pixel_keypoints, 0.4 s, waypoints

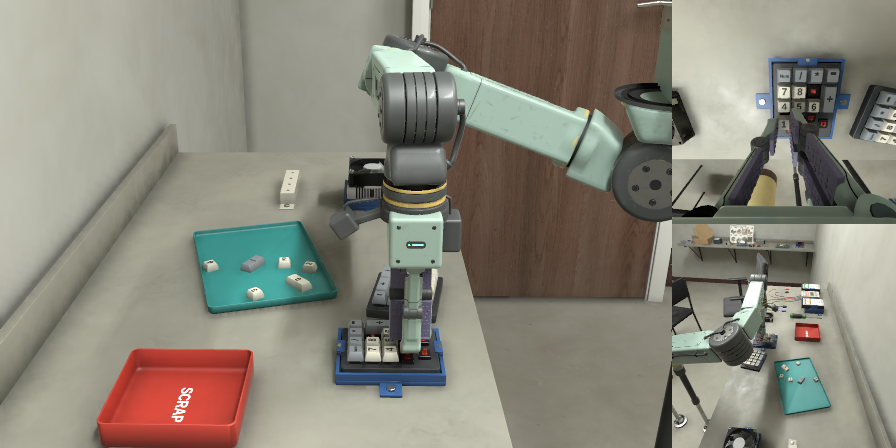R 81 115 855, 1 92 39, 3 -39 92, 14. Base. Camera 498, -1 -92 -39

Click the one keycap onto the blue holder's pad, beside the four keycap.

R575514503573683495571648511 B500500500
